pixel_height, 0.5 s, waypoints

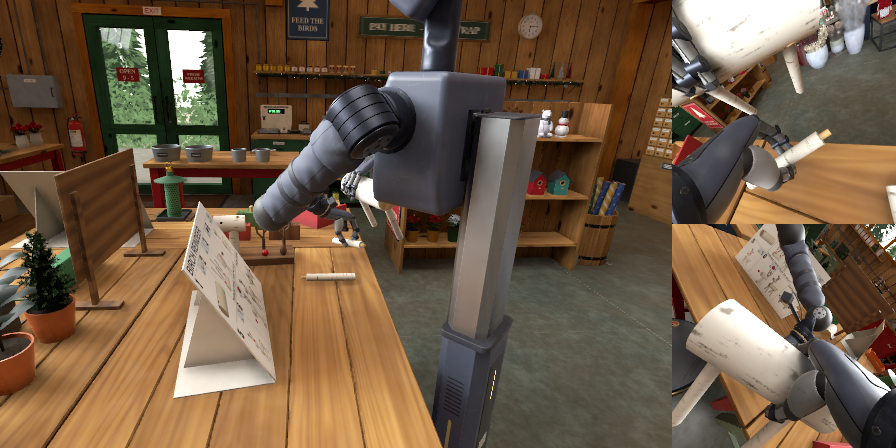R 101 339 1280, 1 100 3, -81 3 -58, 70, tips 15 6 125, 18 96 126, 5 84 126, -12 87 122, -28 102 103. L 57 489 1230, 26 96 -6, -77 17 -62, 17, tips 15 -30 124, 24 -62 125, 7 -62 125, -10 -42 57, -22 -41 52. Base. Camera 562, 1 33 94, 100 -2 0

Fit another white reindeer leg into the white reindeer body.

R363193225500500500485t503539496i499481502m501487497r500494499l500500500 L348230102478449453485t501493498i499503499m500504499r499499499l500500499 B500500500
